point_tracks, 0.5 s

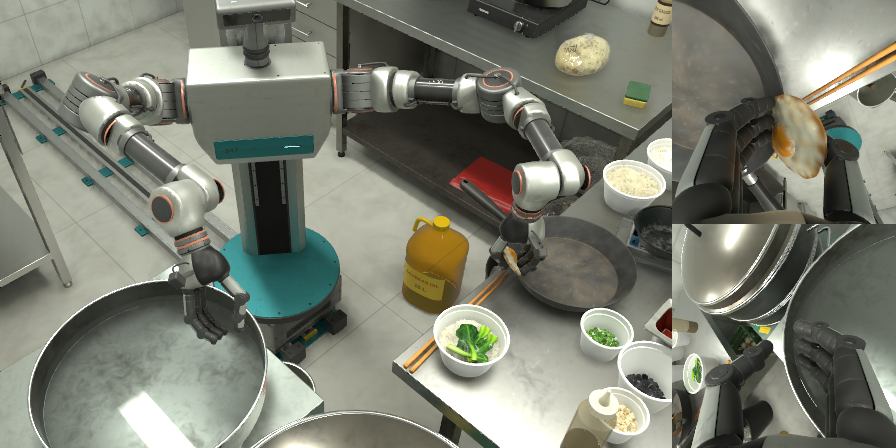R -193 182 1182, 36 93 8, -90 32 29, 24, tips 0 -22 145, 23 20 147, 0 20 147, -23 20 147. L 388 85 1468, 0 72 70, -99 11 -11, 20, tips 0 18 145, 23 -19 147, 0 -19 147, -23 -20 147. Base. Camera 1139, 0 -72 -69
0: (200.2, 263.3, 1.172)
1: (236.4, 322.5, 1.176)
2: (215.1, 329.5, 1.189)
3: (0.000, -0.022, 0.145)
4: (0.023, 0.020, 0.147)
5: (0.000, 0.020, 0.147)
6: (-0.023, 0.020, 0.147)
10: (522.3, 222.3, 1.385)
11: (503.0, 262.5, 1.466)
12: (520.2, 260.5, 1.470)
13: (0.000, 0.018, 0.145)
14: (0.023, -0.019, 0.147)
15: (0.000, -0.019, 0.147)
16: (-0.023, -0.020, 0.147)
base: (0.000, 0.000, 0.000)

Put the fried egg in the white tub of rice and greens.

0: (200.2, 263.3, 1.172)
1: (236.5, 322.5, 1.176)
2: (215.0, 329.5, 1.189)
10: (524.3, 216.1, 1.374)
11: (508.9, 256.5, 1.456)
12: (517.7, 255.4, 1.458)
13: (0.000, 0.009, 0.145)
14: (0.023, -0.008, 0.147)
15: (0.000, -0.010, 0.146)
16: (-0.023, -0.012, 0.147)
